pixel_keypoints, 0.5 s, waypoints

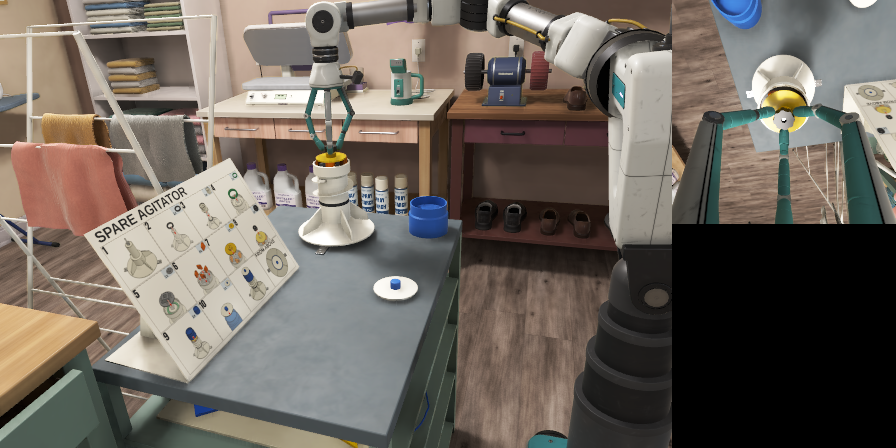R -14 -189 1289, 5 91 41, -86 25 -45, 31, tips 0 -22 199, 19 11 199, -18 11 199. Base. Camera 586, -7 -91 -41

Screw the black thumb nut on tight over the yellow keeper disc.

R491311500492379511494389488t500496500i503502500m497502500 B500500500
